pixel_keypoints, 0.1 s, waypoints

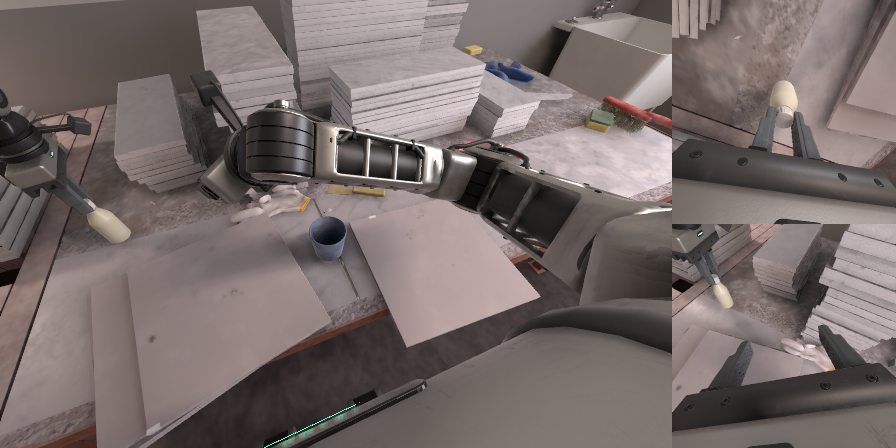R -177 -91 412, -59 -9 80, 54 -78 31, 87. L -502 -41 509, -1 62 78, 54 66 -52, 21. Base. Head -21 52. Camera 1311, 0 -62 -78

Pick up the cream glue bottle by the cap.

R394408491345452478389376476 L188385471244468488245458468 B500500500 E502499
